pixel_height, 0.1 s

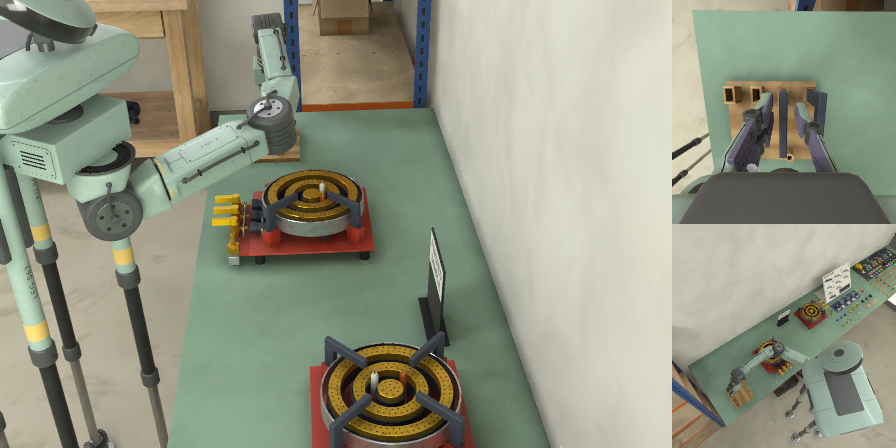R -173 903 1907, -1 95 30, 100 -1 5, 28. Base. Camera 1005, -1 56 83, 100 1 0

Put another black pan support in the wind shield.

R273105101500500500472 B500500500
